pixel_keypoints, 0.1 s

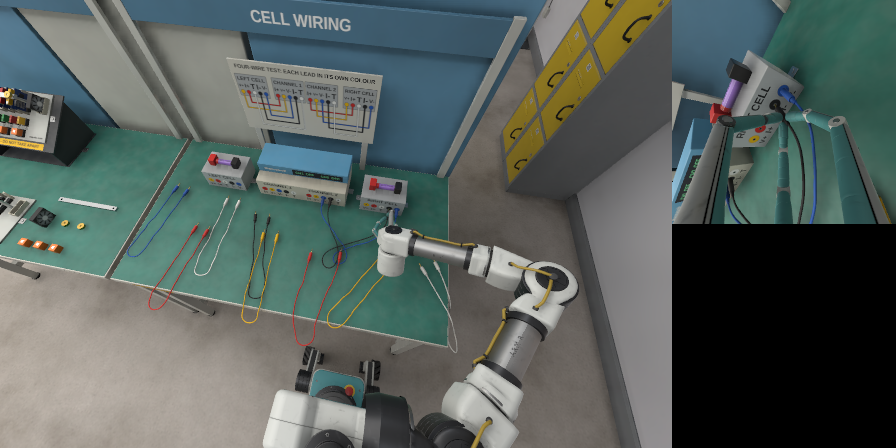R 197 -23 1080, 13 -44 89, -9 89 46, 6, tips 0 -9 198, 9 4 199, -9 4 199. Base. Camera 987, 0 -48 -88

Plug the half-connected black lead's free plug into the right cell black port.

R552509503551484504551489499t500508497i487494495m513494495 B500500500
